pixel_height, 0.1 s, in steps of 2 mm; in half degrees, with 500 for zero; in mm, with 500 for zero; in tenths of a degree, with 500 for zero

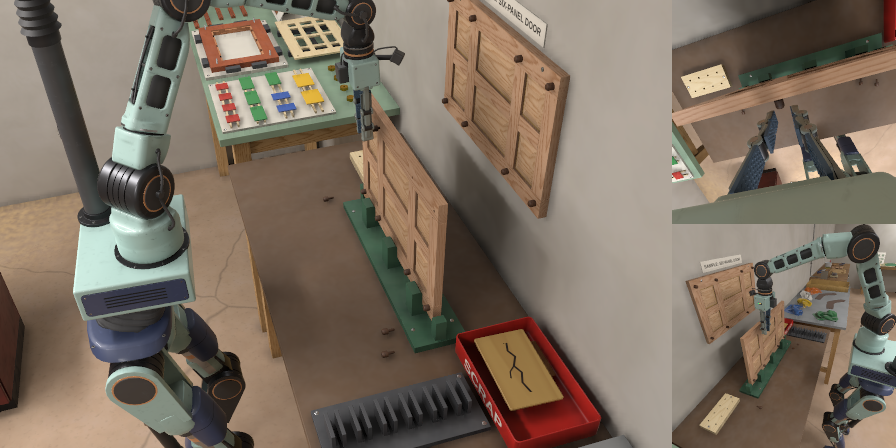R 27 831 1405, 5 100 2, 27 1 -96, 25. Base. Camera 1953, -3 62 79, 100 5 0

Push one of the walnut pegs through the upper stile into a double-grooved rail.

R364127561500500500475 B500500500
